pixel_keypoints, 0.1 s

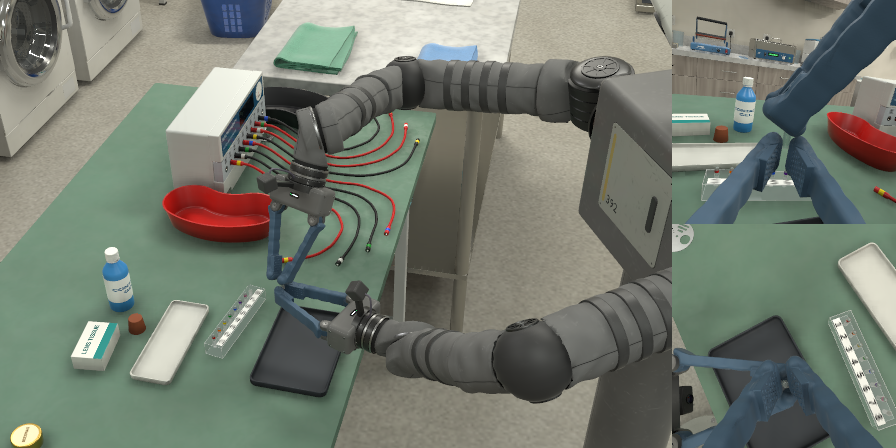R -93 85 1508, -27 95 19, -83 -32 46, 5. L -86 117 1531, -83 -33 45, 56 -50 66, 5. Camera 1130, -2 -80 -60

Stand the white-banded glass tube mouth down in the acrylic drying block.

R463472500451579499437569501 L507640500454593502443609498
